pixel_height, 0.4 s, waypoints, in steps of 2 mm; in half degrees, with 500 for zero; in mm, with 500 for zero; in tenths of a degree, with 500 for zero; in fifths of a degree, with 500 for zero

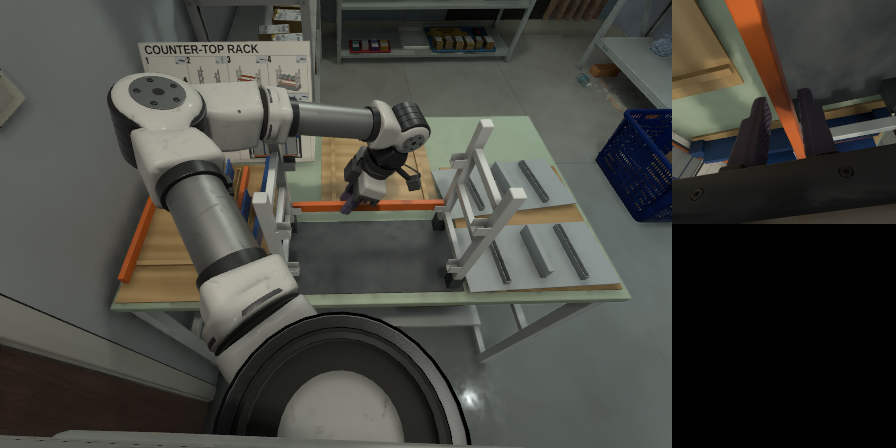R 23 551 428, -42 91 -1, 2 0 -100, 24. Base. Head 2 56. Camera 1454, 0 83 56, 100 0 0

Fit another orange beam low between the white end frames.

R346176486505491495510 B500500500
